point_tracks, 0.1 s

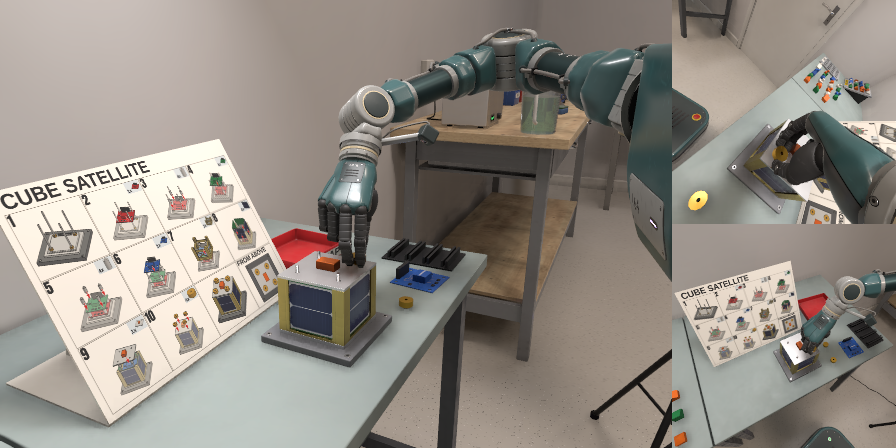R 33 44 814, 1 95 31, -28 30 -91, 19, tips 15 30 125, 24 64 125, 7 64 125, -9 40 66, -21 39 60. Base. Camera 420, -1 -95 -31
0: (357.7, 174.4, 0.777)
1: (360.3, 248.1, 0.832)
2: (353.8, 257.2, 0.796)
3: (0.015, 0.030, 0.125)
4: (0.024, 0.064, 0.125)
5: (0.007, 0.064, 0.125)
6: (-0.009, 0.040, 0.066)
7: (-0.021, 0.039, 0.060)
base: (0.000, 0.000, 0.000)

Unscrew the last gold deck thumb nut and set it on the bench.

0: (357.3, 175.4, 0.777)
1: (356.3, 250.6, 0.826)
2: (357.0, 256.4, 0.803)
3: (0.016, 0.036, 0.123)
4: (0.023, 0.063, 0.125)
5: (0.006, 0.061, 0.124)
6: (-0.010, 0.040, 0.065)
7: (-0.021, 0.039, 0.059)
